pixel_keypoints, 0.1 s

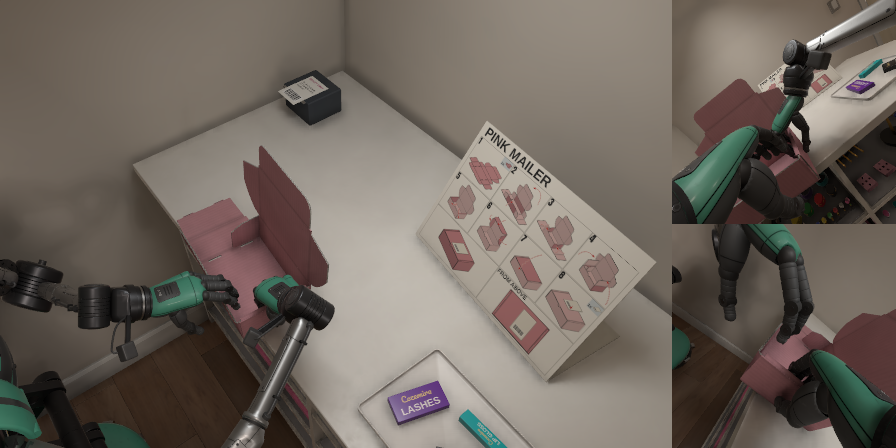R -127 184 1160, -6 57 82, -59 -68 44, 6, tips 14 37 123, 20 59 125, 4 59 124, -13 60 121, -28 57 109. L -224 172 1099, 43 47 77, -79 61 7, 69, tips 15 -4 124, 21 -88 125, 4 -89 125, -12 -89 121, -27 -92 108. Base. Camera 1820, -2 -66 -75

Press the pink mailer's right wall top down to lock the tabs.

R433594500438643502433632499t500504499i500497499m500499499r500500500l500499499 L346608505370662504404624504t500495500i500505500m500505500r500504500l500505501 B500500500
